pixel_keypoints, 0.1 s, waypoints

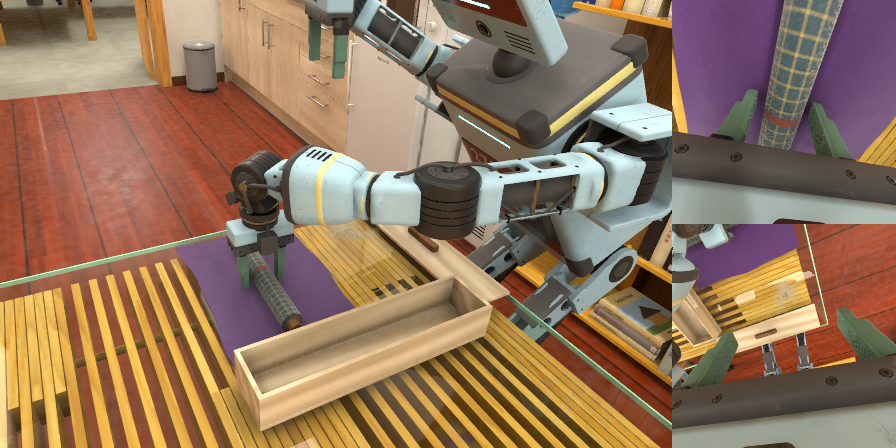R -18 -295 926, -5 84 53, -37 -51 77, 110. L -139 97 959, -5 85 53, 88 -21 42, 56. Base. Camera 617, 5 -85 -53

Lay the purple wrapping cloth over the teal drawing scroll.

R493152501502272501477244501 L424491497445564499404581496 B500500500
